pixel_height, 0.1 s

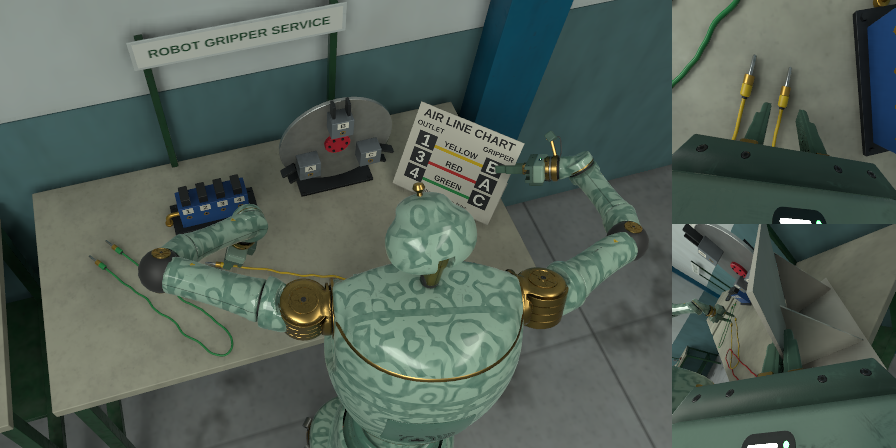R 492 1495 1106, -90 36 24, 40 51 76, 3. L -237 1601 873, -34 94 5, 11 -1 99, 36. Base. Camera 1647, 2 85 52, 100 -3 0

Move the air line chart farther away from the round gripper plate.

R499168152499500500540 L228257046 B500500500
